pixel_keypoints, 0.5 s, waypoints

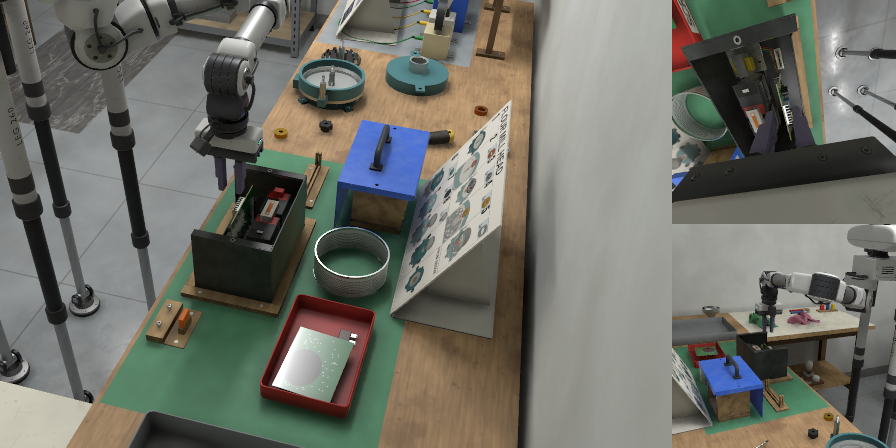R -193 -73 1292, -6 76 64, -97 -19 14, 23. Base. Camera 967, 7 -77 -64

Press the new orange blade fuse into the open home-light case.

R342460388359550394335541395 B500500500
